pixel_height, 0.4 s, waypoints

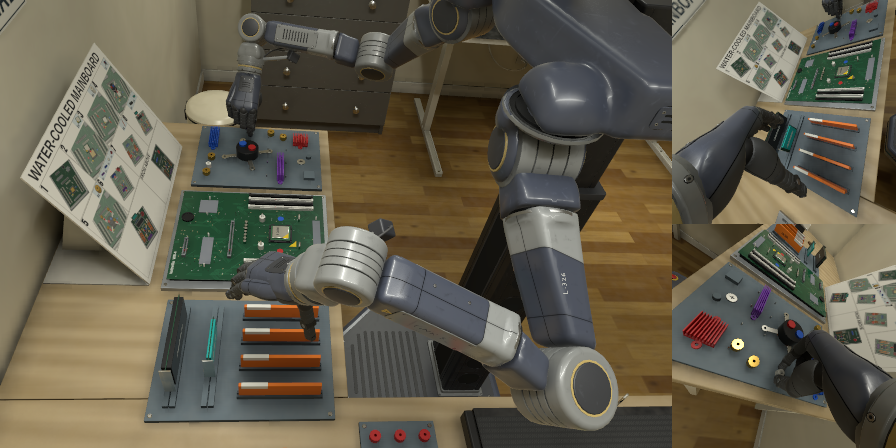R -131 808 1094, 0 100 0, -11 0 -99, 0, tips 15 36 125, 16 58 125, 7 43 67, -10 40 60, -21 40 54. L -14 633 437, 0 100 0, 75 0 -66, 96, tips 15 12 123, 21 -106 124, 4 -106 125, -13 -107 122, -28 -104 102. Base. Camera 825, 8 72 69, 99 -10 0

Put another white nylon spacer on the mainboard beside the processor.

R250117055500499500500t501509497i501492497m500500498r500501499l500501499 L279307192 B500500500
